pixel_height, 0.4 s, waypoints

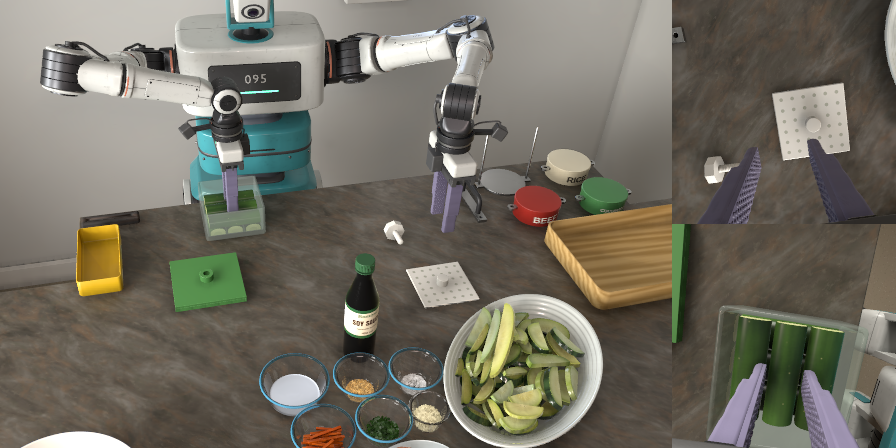R -202 965 1325, 0 100 0, -26 0 96, 38. L 244 880 1170, 0 100 0, 25 0 -97, 50. Base. Camera 1022, 2 61 79, 100 -3 0

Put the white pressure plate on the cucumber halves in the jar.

R226191085 L442231114500500500494 B500500500
